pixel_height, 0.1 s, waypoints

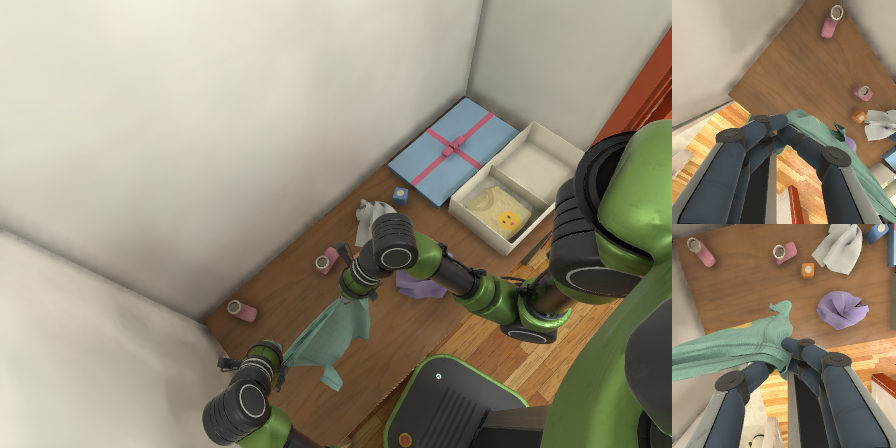R -76 862 255, -9 99 10, 81 2 59, 0, tips 0 -5 146, 12 6 148, -12 4 147. L -251 862 98, -7 100 7, 17 -6 98, 0, tips 0 2 145, 12 -4 146, -12 -1 146. Base. Camera 1257, -13 89 43, 99 15 0

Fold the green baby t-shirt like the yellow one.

R359290395502499501500t500525485i500479489m500480490 L277367395t500479487i500517491m500515492 B500500500
